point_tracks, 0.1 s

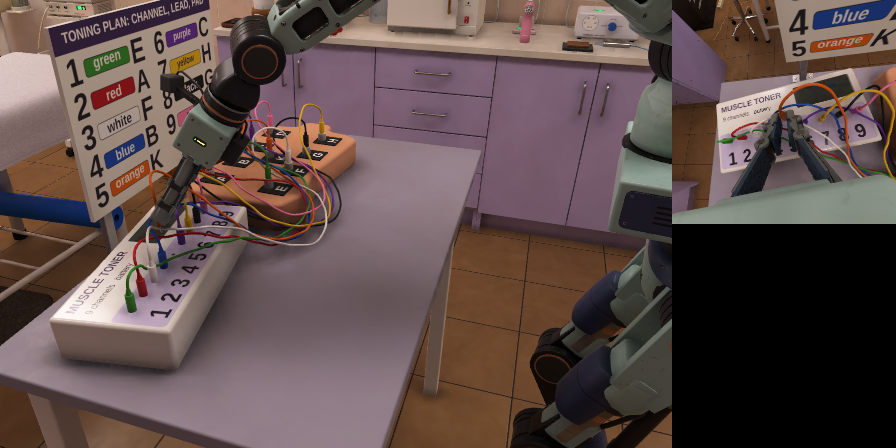R -250 -24 852, -54 69 48, 15 -49 86, 11. Base. Camera 549, -1 -87 -49
0: (200.7, 145.7, 0.794)
1: (161.4, 211.6, 0.839)
2: (169.7, 202.0, 0.865)
base: (0.000, 0.000, 0.000)

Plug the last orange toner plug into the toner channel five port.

0: (202.9, 159.2, 0.805)
1: (165.3, 221.9, 0.854)
2: (170.7, 215.4, 0.871)
